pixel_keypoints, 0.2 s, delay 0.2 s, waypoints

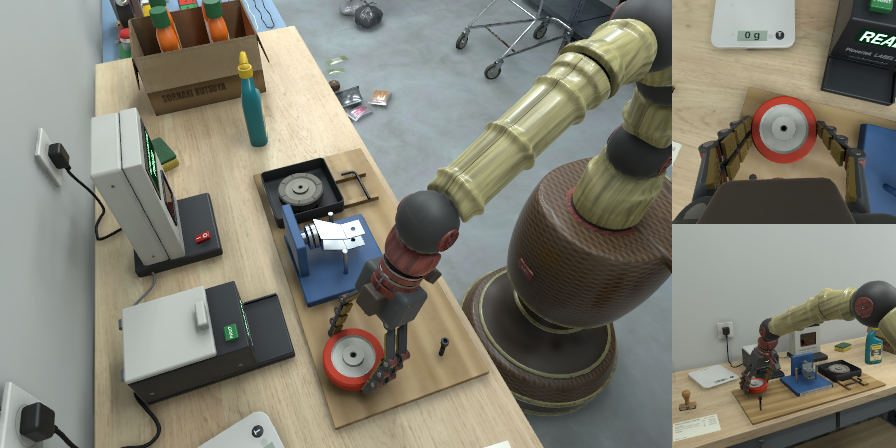R 31 213 746, -31 78 55, -58 -61 54, 98. Camera 754, -3 -64 -77

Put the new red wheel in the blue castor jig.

R563560512557676515516605508
